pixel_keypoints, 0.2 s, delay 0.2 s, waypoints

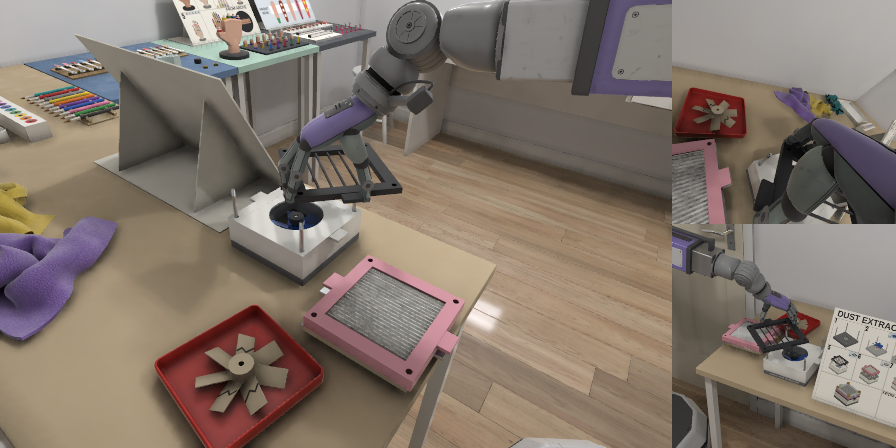R -14 -43 580, -3 86 51, -100 2 -9, 91, tips 16 -7 123, 21 98 121, 4 100 123, -12 105 119, -28 94 103. Base. Camera 1216, 5 -81 -58

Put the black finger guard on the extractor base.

R485324503518444517453458487t499555492i500472503m500478499r500490503l500500499
